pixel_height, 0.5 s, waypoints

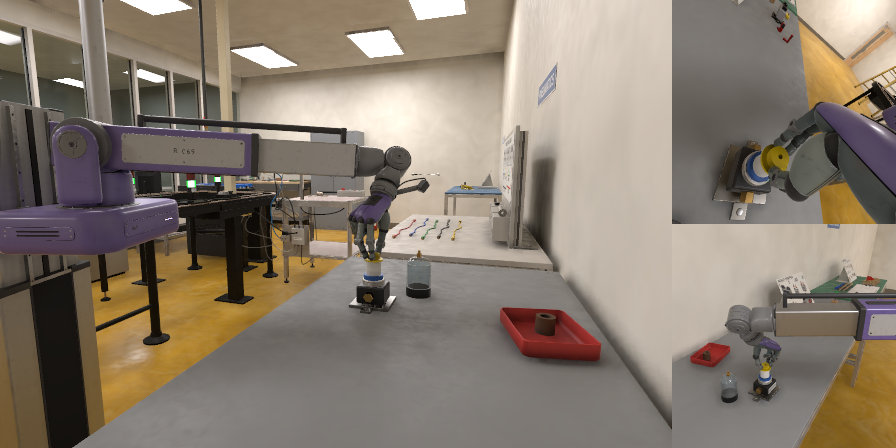R 84 192 868, 0 100 0, -64 0 -77, 23, tips 13 28 121, 24 66 123, 6 65 122, -7 29 64, -17 31 56. Base. Camera 312, 0 14 99, 100 1 0

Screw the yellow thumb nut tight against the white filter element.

R373251121500440500514t501494500i500507500m500509500r499501507l499500505
